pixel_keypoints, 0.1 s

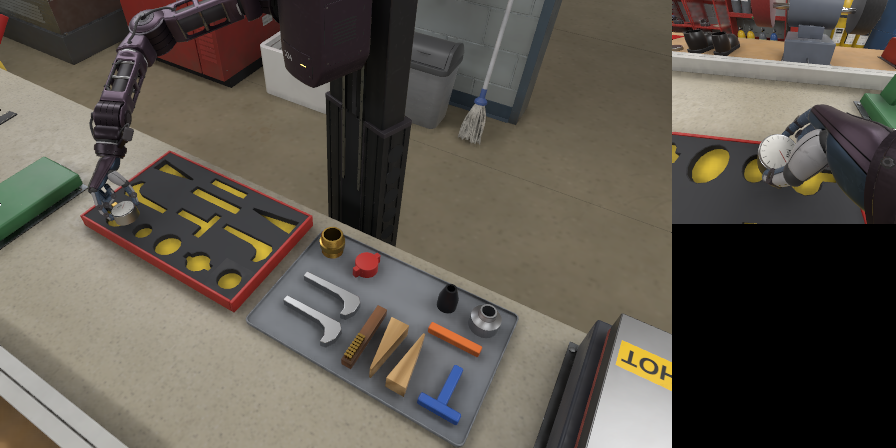R -471 -33 1082, 45 83 34, -72 56 -42, 32, tips 12 7 105, 13 67 105, 5 38 53, -8 35 48, -18 35 43. Base. Camera 849, 0 -69 -73

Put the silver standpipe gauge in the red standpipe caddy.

R241404504286462506273478510t501513499i501487498m500500500r500500500l500500500 B500500500
